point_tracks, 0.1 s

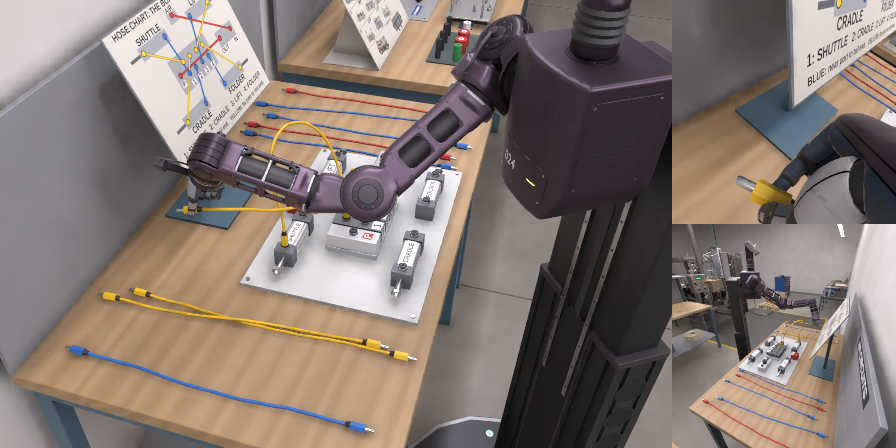R -270 -29 1257, -32 78 53, 2 -55 83, 2, tips 13 31 104, 13 52 106, 5 38 53, -9 36 47, -18 35 43. Base. Camera 1839, -1 -77 -64
0: (206.0, 154.1, 1.193)
1: (190.7, 210.5, 1.247)
2: (193.1, 204.3, 1.266)
3: (0.013, 0.031, 0.104)
4: (0.013, 0.052, 0.106)
5: (0.005, 0.038, 0.053)
6: (-0.009, 0.036, 0.047)
7: (-0.018, 0.035, 0.043)
base: (0.000, 0.000, 0.000)

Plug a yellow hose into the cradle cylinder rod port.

0: (205.8, 154.2, 1.192)
1: (190.7, 210.4, 1.247)
2: (192.9, 204.7, 1.264)
3: (0.014, 0.046, 0.099)
4: (0.015, 0.036, 0.100)
6: (-0.009, 0.037, 0.047)
base: (-0.002, 0.058, -0.083)
